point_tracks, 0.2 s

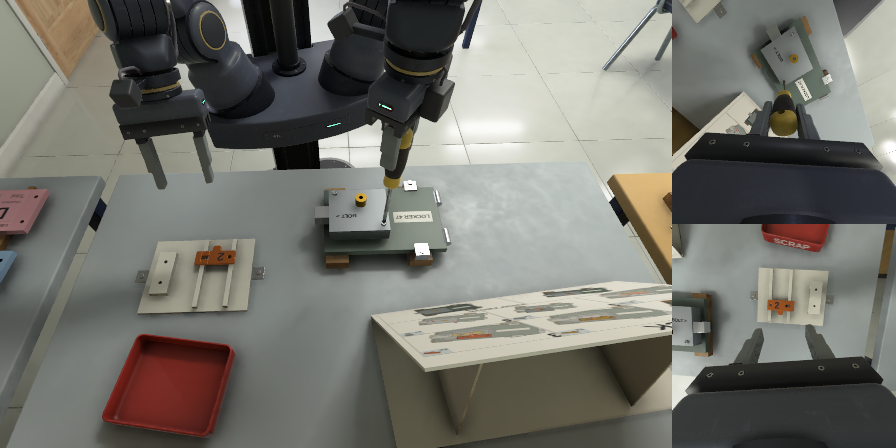R -231 -72 571, 8 84 54, -99 14 -8, 60. L 81 -98 497, -1 57 82, 57 -68 47, 33. Base. Camera 582, -2 -58 -82
0: (157.6, 95.5, 0.507)
1: (210.3, 172.3, 0.574)
2: (156.6, 179.3, 0.568)
10: (412.3, 67.3, 0.398)
11: (405.4, 138.1, 0.510)
12: (385.9, 161.4, 0.484)
base: (0.000, 0.000, 0.000)

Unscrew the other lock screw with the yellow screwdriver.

0: (157.7, 95.5, 0.507)
1: (210.4, 172.4, 0.574)
2: (156.7, 179.4, 0.568)
10: (412.1, 67.8, 0.402)
11: (395.3, 139.0, 0.513)
12: (396.0, 161.7, 0.488)
